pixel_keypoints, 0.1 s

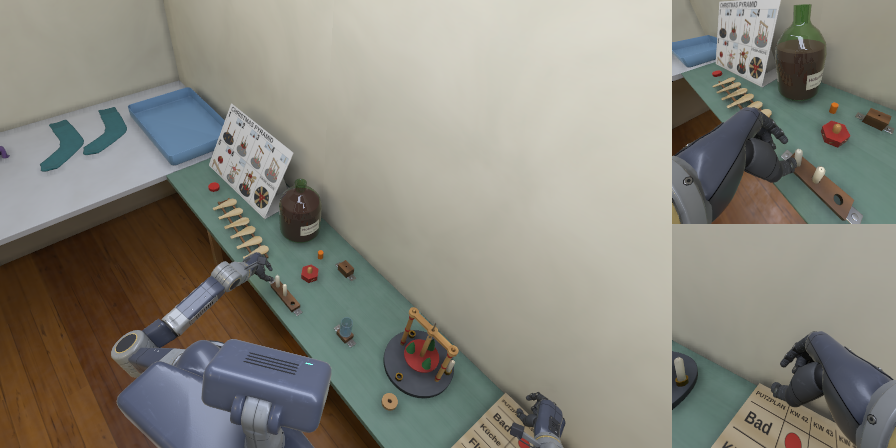R 503 481 1174, -13 14 98, 65 -73 19, 16, tips 15 25 124, 15 68 125, 7 43 74, -10 40 66, -22 39 59. L -222 166 1487, 48 51 72, 17 75 -64, 14, tips 15 -26 124, 15 -67 126, 7 -43 74, -10 -40 66, -21 -39 59. Base. Camera 1304, 6 -68 -73

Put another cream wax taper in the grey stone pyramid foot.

R714788500684774501690762499t500500500i500500500m500500500r500500500l500500500 L412549502435577504434569500t500500500i500501500m500500499r500500500l500500499 B500500500
